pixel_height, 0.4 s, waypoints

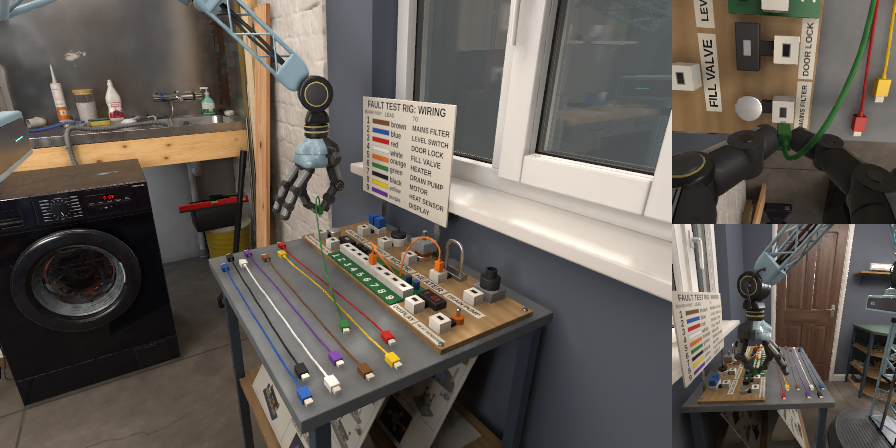R -50 337 1013, 0 100 0, -88 1 -47, 5, tips 0 -16 175, 30 107 170, 0 13 177, -30 107 170. Base. Camera 447, -1 36 93, 100 2 0

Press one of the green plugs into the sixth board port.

R330190161499500502495t500521490i500490506m500470484r500491505 B500500500
